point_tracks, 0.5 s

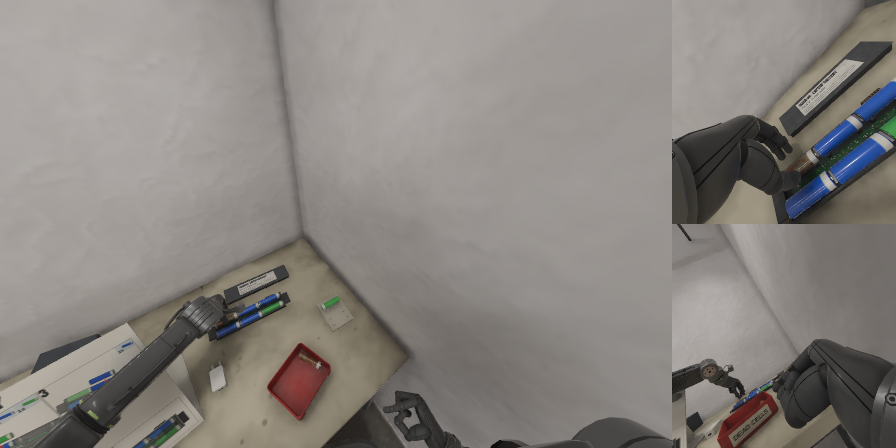R 111 398 483, -98 -4 18, 12 -87 47, 0, tips 17 37 68, 15 37 103, 5 36 63, -8 34 56, -19 33 50. L -340 279 685, 0 75 66, 51 57 -65, 23, tips 13 -22 104, 20 -57 105, 5 -57 106, -8 -34 56, -18 -32 50. Base. Camera 703, 0 -75 -67
0: (446.1, 418.5, 0.462)
1: (386.4, 413.4, 0.478)
2: (386.6, 401.7, 0.488)
3: (0.017, 0.037, 0.068)
4: (0.015, 0.037, 0.103)
5: (0.005, 0.036, 0.063)
6: (-0.008, 0.034, 0.056)
7: (-0.019, 0.033, 0.050)
10: (209.1, 293.1, 0.605)
11: (225.0, 320.4, 0.671)
12: (222.4, 308.7, 0.699)
13: (0.013, -0.022, 0.104)
14: (0.020, -0.057, 0.105)
15: (0.005, -0.057, 0.106)
16: (-0.008, -0.034, 0.056)
17: (-0.018, -0.032, 0.050)
base: (0.000, 0.000, 0.000)

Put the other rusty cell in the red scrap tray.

0: (446.2, 418.6, 0.462)
1: (386.6, 413.4, 0.478)
2: (386.7, 401.7, 0.488)
4: (0.015, 0.038, 0.104)
7: (-0.019, 0.032, 0.050)
10: (211.7, 297.2, 0.619)
11: (227.0, 323.4, 0.685)
12: (224.4, 311.9, 0.713)
14: (0.020, -0.058, 0.105)
15: (0.005, -0.057, 0.105)
16: (-0.008, -0.034, 0.055)
17: (-0.017, -0.032, 0.050)
